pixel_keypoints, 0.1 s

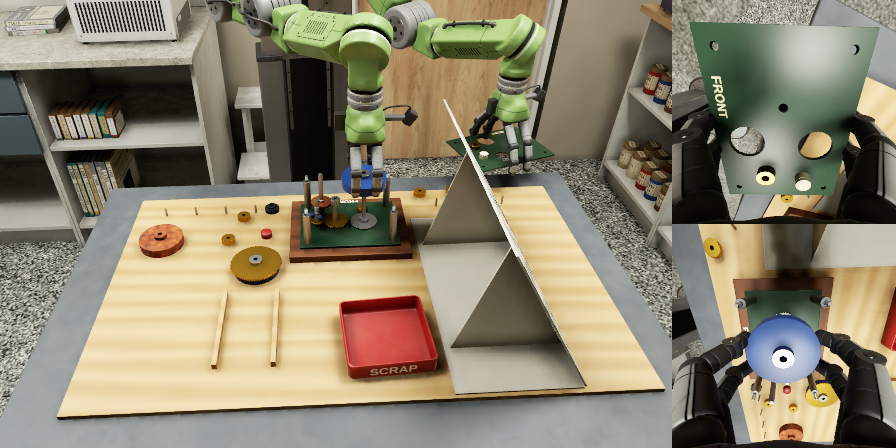R 52 -86 1024, 2 79 62, 5 62 -79, 68, tips 19 -43 146, 18 41 146, -18 41 146, -18 -42 146. L 364 -161 1229, 1 79 61, 38 57 -73, 126, tips 18 74 145, 18 -76 144, -18 -76 144, -18 73 145. Base. Camera 698, -2 -79 -61

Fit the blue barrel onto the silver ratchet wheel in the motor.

R528346502526417496529449508t499533492i501446478m501446478r501555477 L670315499680412501643368497t500446503i501566502m501569501r501443503 B500500500
